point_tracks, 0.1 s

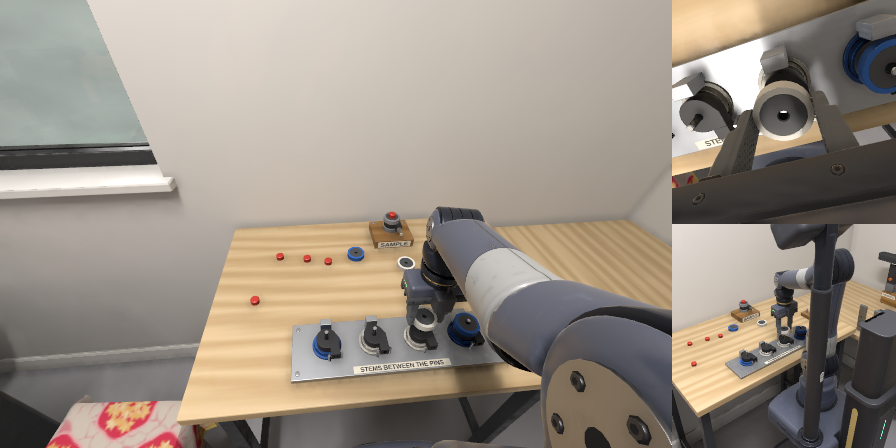R 180 186 556, 0 79 62, 100 -5 7, 49. Base. Camera 584, 0 -79 -62
0: (437.8, 275.4, 0.482)
1: (407.3, 316.5, 0.554)
2: (440.6, 314.0, 0.558)
base: (0.000, 0.000, 0.000)

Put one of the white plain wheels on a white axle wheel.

0: (437.5, 276.3, 0.483)
1: (409.5, 316.9, 0.555)
2: (437.9, 314.8, 0.559)
